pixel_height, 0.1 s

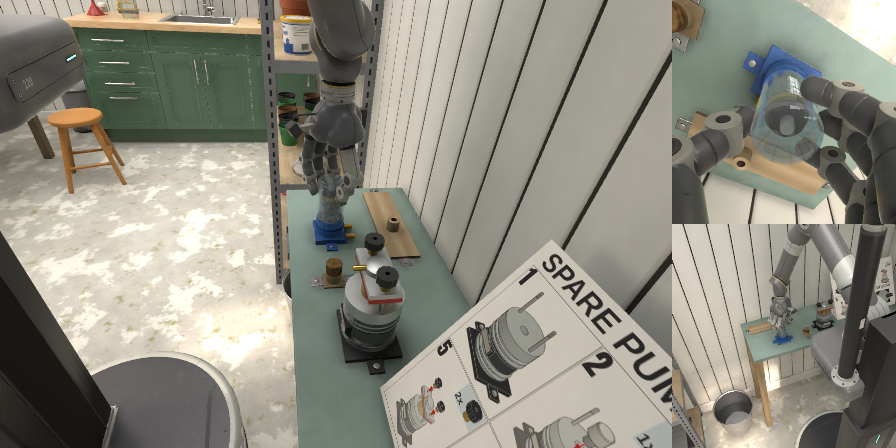R 13 358 624, 0 100 0, -56 0 83, 49, tips 0 -35 175, 30 21 176, 0 38 179, -30 22 176. Base. Camera 481, 3 59 81, 100 -6 0

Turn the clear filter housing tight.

R331185123500553500485t500530490i500493497m500475494r500492498 B500500500
